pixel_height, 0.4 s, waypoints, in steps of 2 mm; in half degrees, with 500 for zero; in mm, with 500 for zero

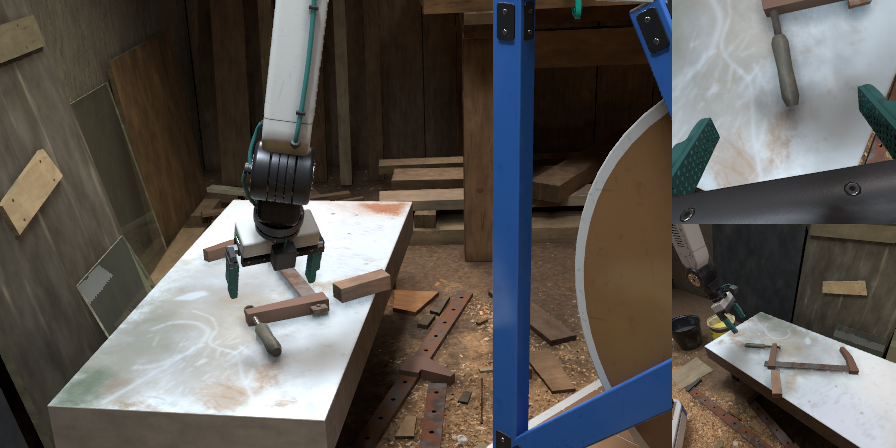R -127 532 1218, -17 88 44, 94 0 35, 110. Camera 920, -2 34 94, 100 6 0

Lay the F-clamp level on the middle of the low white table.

R271278196500500500500
